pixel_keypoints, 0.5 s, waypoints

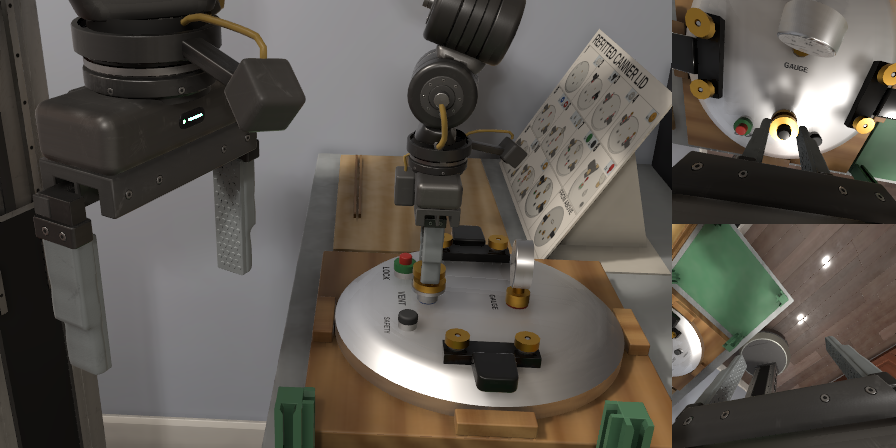R -93 39 454, -2 90 43, -50 36 -78, 110. L 108 45 943, -2 90 43, -5 43 -90, 37. Base. Camera 567, 2 -90 -43

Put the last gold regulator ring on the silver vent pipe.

R316289500 L600422504592581508591551499 B500500500
